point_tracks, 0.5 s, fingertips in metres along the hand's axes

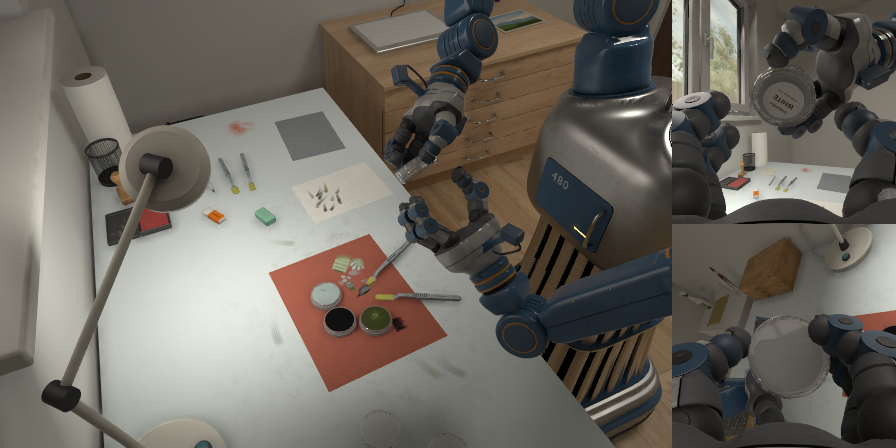R 114 -98 703, -42 85 -31, -41 12 90, 47, tips 0 -35 115, 15 26 115, -16 44 118. L 148 -39 700, -55 -83 5, 77 -49 42, 75, tips 0 49 116, 15 -48 118, -15 -48 118. Camera 1557, -5 -72 -69
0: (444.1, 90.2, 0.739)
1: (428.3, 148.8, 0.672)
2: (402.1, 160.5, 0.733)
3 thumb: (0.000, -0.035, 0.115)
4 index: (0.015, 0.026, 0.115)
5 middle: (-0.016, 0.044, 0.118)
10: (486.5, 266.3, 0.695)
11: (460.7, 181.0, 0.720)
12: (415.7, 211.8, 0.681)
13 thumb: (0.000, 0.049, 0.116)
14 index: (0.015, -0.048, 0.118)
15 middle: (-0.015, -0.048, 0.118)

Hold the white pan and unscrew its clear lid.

0: (443.9, 90.0, 0.739)
1: (425.0, 150.0, 0.679)
2: (404.7, 159.0, 0.726)
3 thumb: (0.000, -0.025, 0.113)
5 middle: (-0.012, 0.023, 0.113)
10: (484.9, 265.0, 0.695)
11: (459.6, 179.8, 0.721)
12: (414.0, 210.6, 0.681)
13 thumb: (0.000, 0.050, 0.116)
